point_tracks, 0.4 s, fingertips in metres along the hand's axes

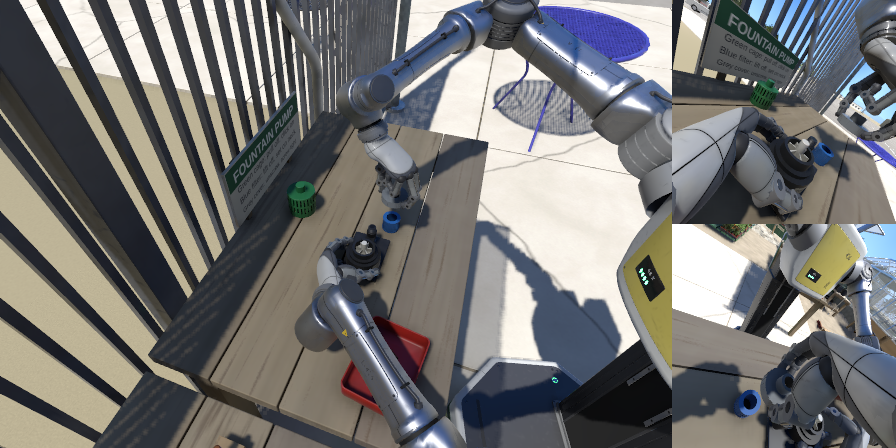R 136 -68 872, 1 68 73, 71 51 -48, 50, tips 13 16 134, 26 82 135, 7 83 136, -11 46 60. L 57 76 871, 72 -15 68, 62 58 -53, 78, tips 11 -3 134, 26 -99 136, 7 -95 135, -11 -44 71. Camera 729, -1 -67 -74
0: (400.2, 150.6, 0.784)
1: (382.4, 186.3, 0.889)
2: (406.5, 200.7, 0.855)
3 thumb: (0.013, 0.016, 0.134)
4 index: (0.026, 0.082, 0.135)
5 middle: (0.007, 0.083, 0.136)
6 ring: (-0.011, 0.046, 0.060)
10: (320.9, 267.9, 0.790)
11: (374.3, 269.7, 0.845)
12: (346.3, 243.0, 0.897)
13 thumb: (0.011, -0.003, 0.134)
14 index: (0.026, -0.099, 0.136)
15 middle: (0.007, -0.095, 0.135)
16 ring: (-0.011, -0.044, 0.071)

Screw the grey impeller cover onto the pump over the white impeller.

0: (377.6, 173.8, 0.735)
1: (360.9, 216.5, 0.824)
2: (386.3, 216.1, 0.824)
3 thumb: (0.016, 0.052, 0.125)
4 index: (0.024, 0.063, 0.130)
5 middle: (0.007, 0.067, 0.131)
10: (321.1, 268.0, 0.790)
11: (373.4, 268.7, 0.847)
12: (347.4, 244.1, 0.896)
13 thumb: (0.012, -0.007, 0.134)
14 index: (0.026, -0.093, 0.136)
